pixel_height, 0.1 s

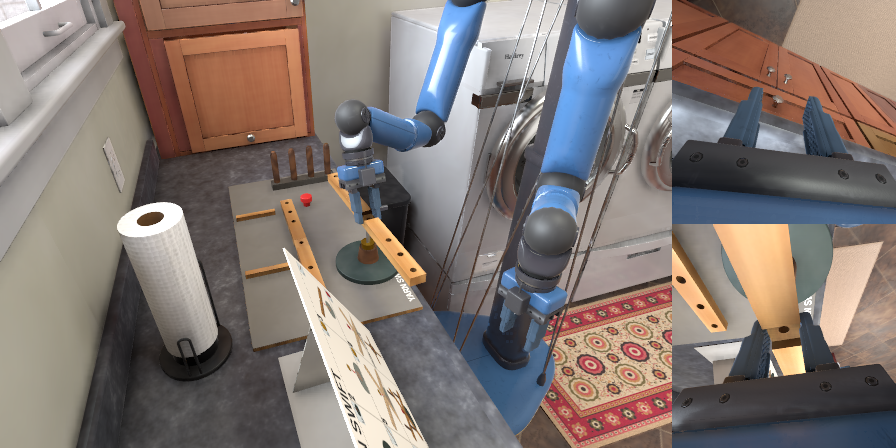R 49 533 808, 13 94 -32, 94 -1 35, 34. L 310 614 521, -2 100 -4, 50 -3 -86, 45. Base. Camera 683, -2 56 83, 100 4 0

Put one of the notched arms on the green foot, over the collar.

R366217144500500500466 L519332069 B500500500
